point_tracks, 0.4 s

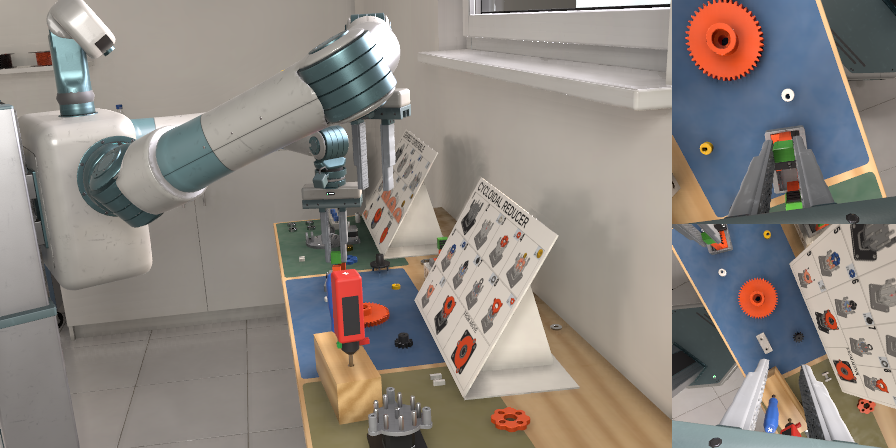R 71 -75 1306, 6 96 28, 88 8 -46, 38. L 0 72 1638, 6 96 27, -99 3 13, 23. Base. Camera 606, -6 -96 -28
0: (371.2, 115.3, 1.273)
1: (359.9, 180.9, 1.319)
2: (389.3, 182.5, 1.292)
10: (331.8, 203.8, 1.605)
11: (325.8, 255.2, 1.641)
12: (344.7, 254.8, 1.635)
base: (0.000, 0.000, 0.000)

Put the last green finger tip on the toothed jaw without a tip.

0: (371.3, 115.4, 1.272)
1: (360.0, 181.1, 1.319)
2: (389.4, 182.7, 1.292)
10: (331.6, 204.1, 1.607)
11: (327.4, 255.4, 1.642)
12: (342.8, 255.1, 1.637)
